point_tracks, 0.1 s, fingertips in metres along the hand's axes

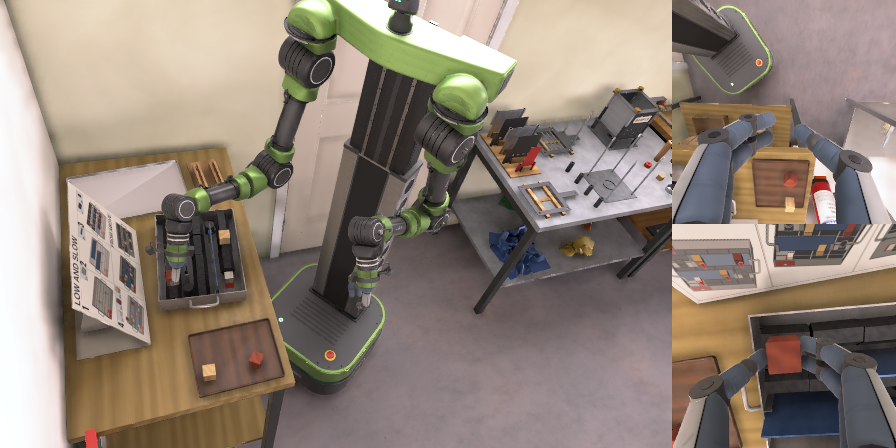R -488 152 1584, -32 65 69, -25 -76 60, 30, tips 0 -24 145, 12 24 147, -12 23 146. L 63 214 1530, -16 64 75, 26 76 -59, 21, tips 0 20 146, 12 -18 146, -12 -19 147. Base. Camera 1484, 16 -64 -76
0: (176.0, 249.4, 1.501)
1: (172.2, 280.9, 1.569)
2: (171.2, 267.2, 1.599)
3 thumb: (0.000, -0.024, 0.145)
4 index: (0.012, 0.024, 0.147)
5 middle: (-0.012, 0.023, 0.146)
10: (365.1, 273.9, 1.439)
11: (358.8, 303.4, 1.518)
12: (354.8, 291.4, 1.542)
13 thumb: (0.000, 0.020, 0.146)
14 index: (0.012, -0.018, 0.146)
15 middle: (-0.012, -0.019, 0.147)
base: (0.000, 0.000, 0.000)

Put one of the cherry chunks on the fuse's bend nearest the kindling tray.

0: (176.1, 251.1, 1.508)
1: (172.0, 280.3, 1.581)
2: (171.4, 270.7, 1.602)
3 thumb: (0.000, -0.013, 0.142)
4 index: (0.012, 0.015, 0.144)
5 middle: (-0.012, 0.015, 0.144)
10: (365.1, 274.0, 1.439)
11: (358.8, 303.4, 1.518)
12: (354.8, 291.5, 1.542)
14 index: (0.012, -0.019, 0.146)
